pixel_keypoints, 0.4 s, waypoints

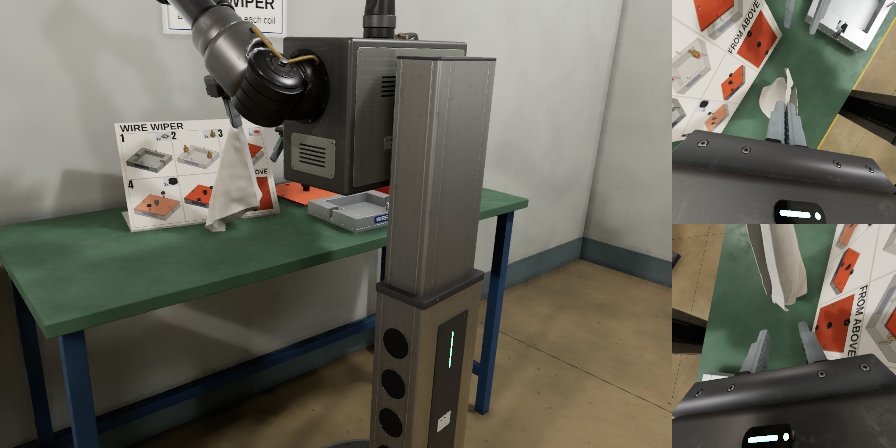R -154 -184 1545, -43 86 -28, -79 -21 57, 40. L -255 -261 1405, 16 87 47, 77 19 -61, 2. Base. Camera 481, 2 -95 -31

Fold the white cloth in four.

R442343452449410492431407485 L388276499402347501398346498 B500500500
